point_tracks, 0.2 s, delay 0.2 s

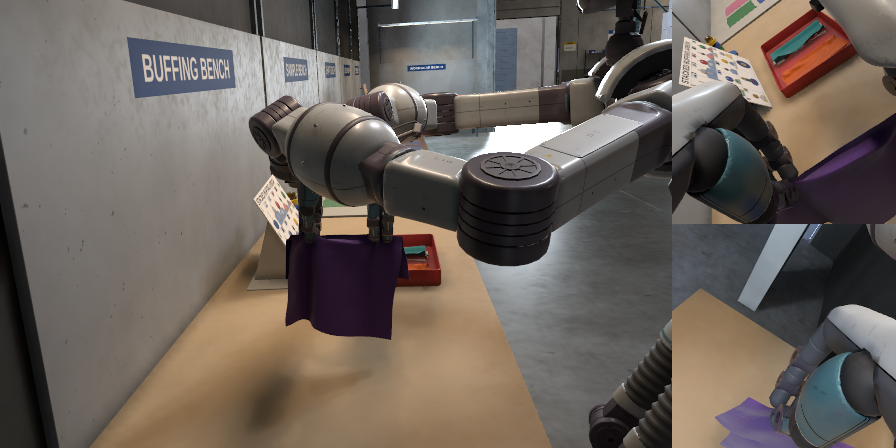R 93 15 1180, 6 97 24, -9 25 -96, 0, tips 22 51 151, 30 69 154, 6 67 153. L -52 18 1192, 5 97 24, -10 25 -96, 0, tips 21 -52 152, 30 -70 154, 6 -67 152. Base. Camera 586, -5 -97 -24
0: (379.7, 170.5, 1.150)
1: (382.3, 229.5, 1.189)
2: (382.1, 232.1, 1.170)
3: (0.022, 0.051, 0.151)
4: (0.030, 0.069, 0.154)
5: (0.006, 0.067, 0.153)
10: (305.2, 172.2, 1.163)
11: (308.4, 233.2, 1.182)
12: (309.8, 230.5, 1.202)
13: (0.021, -0.052, 0.152)
14: (0.030, -0.070, 0.154)
15: (0.006, -0.067, 0.152)
base: (0.000, 0.000, 0.000)

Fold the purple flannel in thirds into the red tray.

0: (380.4, 170.1, 1.154)
1: (383.0, 228.9, 1.193)
2: (382.8, 231.5, 1.174)
3: (0.024, 0.064, 0.147)
4: (0.029, 0.059, 0.151)
5: (0.006, 0.065, 0.152)
10: (306.2, 171.8, 1.167)
11: (309.3, 232.6, 1.186)
12: (310.7, 229.9, 1.206)
13: (0.023, -0.064, 0.147)
14: (0.029, -0.061, 0.151)
15: (0.006, -0.066, 0.152)
